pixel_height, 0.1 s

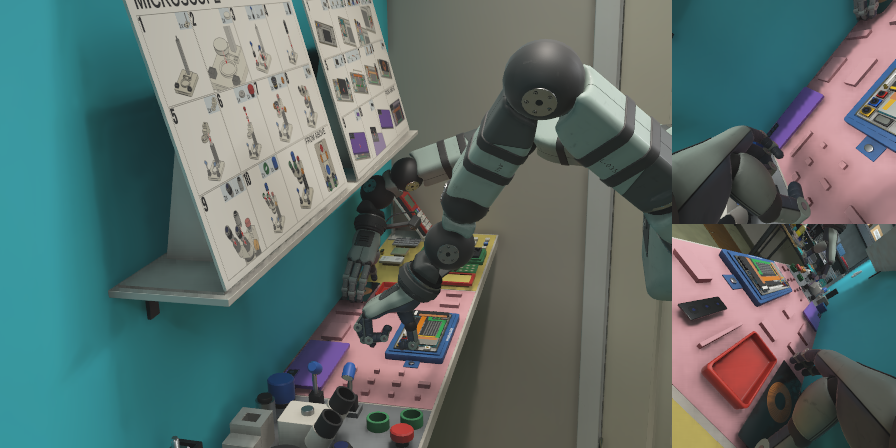R 32 580 1484, -8 100 1, -32 -2 -95, 81, tips 12 -22 97, 18 100 97, 3 101 98, -11 101 95. L 52 528 1101, 0 100 0, 96 0 -30, 21, tips 13 -16 91, 14 -62 92, 5 -36 62, -9 -34 55. Base. Camera 591, -1 28 96, 100 5 0

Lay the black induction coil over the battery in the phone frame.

R365291006t500500500i500500500m500500500r500499501 L386349062500500500501t500500500i500500500m500500500r500500500 B500500500
